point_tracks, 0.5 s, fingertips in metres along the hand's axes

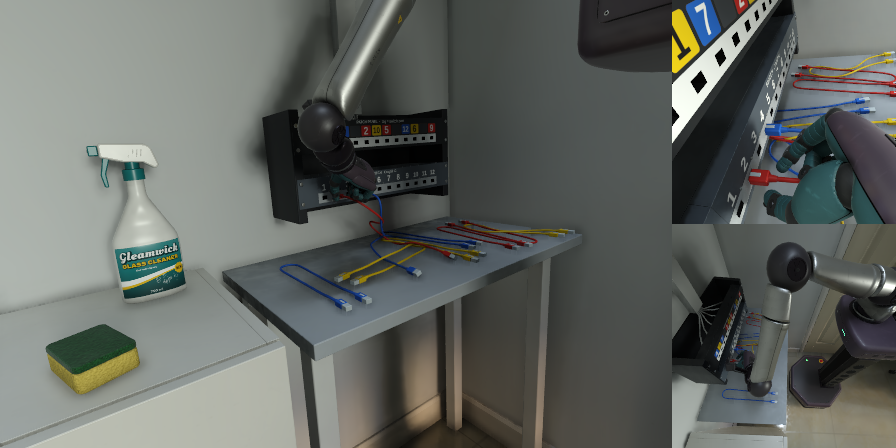R 18 -62 783, -27 58 77, 89 -15 43, 9, tips 15 29 124, 15 64 125, 6 44 72, -10 40 65, -22 40 58. Base. Camera 1031, -8 -98 -20
0: (360.6, 154.8, 0.691)
1: (337.1, 195.5, 0.777)
2: (348.9, 193.9, 0.789)
3 thumb: (0.015, 0.029, 0.124)
4 index: (0.015, 0.064, 0.125)
5 middle: (0.006, 0.044, 0.072)
6 ring: (-0.010, 0.040, 0.065)
7 little: (-0.022, 0.040, 0.058)
base: (0.000, 0.000, 0.000)

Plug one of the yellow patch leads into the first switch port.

0: (363.6, 147.2, 0.679)
1: (339.5, 189.4, 0.764)
2: (351.2, 187.9, 0.777)
3 thumb: (0.015, 0.030, 0.124)
5 middle: (0.007, 0.044, 0.073)
6 ring: (-0.010, 0.040, 0.067)
7 little: (-0.021, 0.040, 0.058)
base: (-0.001, 0.000, 0.000)
